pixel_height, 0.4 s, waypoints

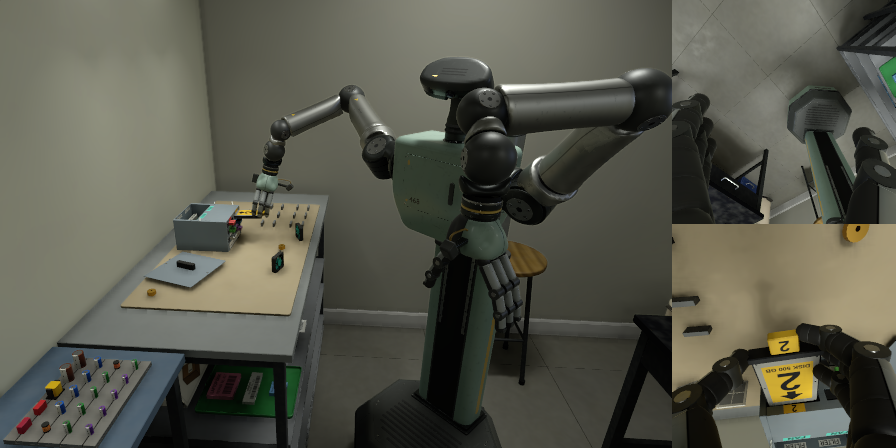R -267 596 1549, -22 97 -6, -2 -7 -100, 65, tips 0 -40 144, 23 19 144, 0 42 147, -23 35 147. L 223 387 624, 0 100 0, -67 0 75, 126, tips 0 76 145, 23 -74 147, 0 -74 147, -23 -74 147. Base. Camera 718, 1 39 92, 100 -2 0

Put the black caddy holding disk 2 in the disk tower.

R257210121500508501485t500535490i500491497m500469493r500483497 L465296330500500500500 B500500500
